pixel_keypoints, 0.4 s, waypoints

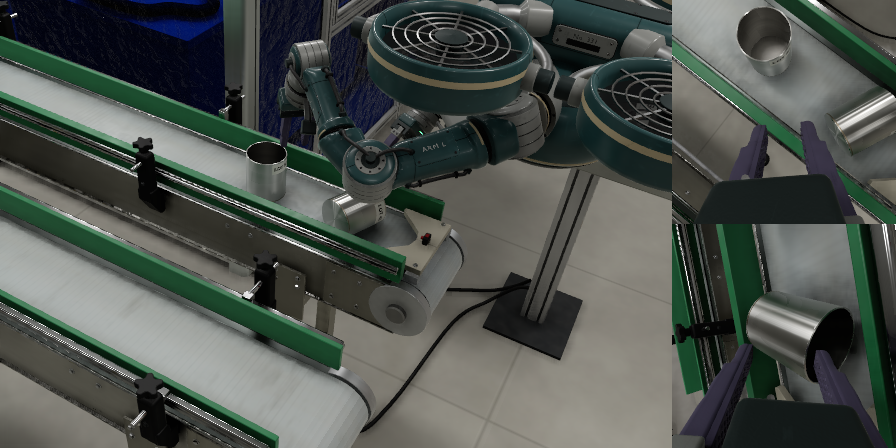R 84 -102 1522, -63 77 5, 46 33 82, 54. L -80 -161 1383, -16 47 87, 97 -11 24, 29. Camera 1006, 8 -76 -64

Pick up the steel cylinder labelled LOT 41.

R560387502516444501532463501 L465315500
